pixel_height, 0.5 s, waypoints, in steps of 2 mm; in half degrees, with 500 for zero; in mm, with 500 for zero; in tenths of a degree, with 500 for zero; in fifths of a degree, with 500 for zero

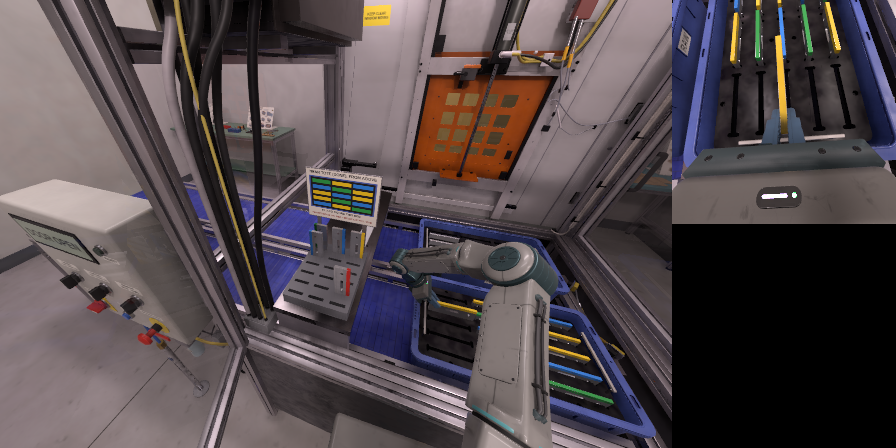R 370 717 504, 64 74 -22, -33 0 -94, 9. Base. Head 16 35. Camera 1615, 0 58 81, 100 0 0

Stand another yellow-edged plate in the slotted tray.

R435307435499500497491 B500500500 E500500
